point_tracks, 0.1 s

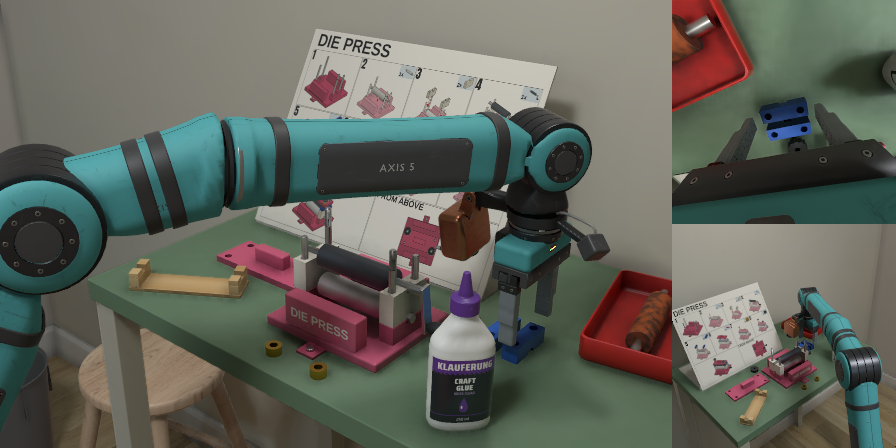R 238 120 1036, 0 91 41, -65 31 -69, 82. Camera 578, -1 -91 -41
0: (534.1, 231.4, 0.987)
1: (544.4, 303.1, 1.072)
2: (504.5, 335.0, 1.001)

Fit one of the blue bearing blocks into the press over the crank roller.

0: (533.7, 234.8, 0.990)
1: (544.2, 306.1, 1.074)
2: (504.3, 338.2, 1.003)
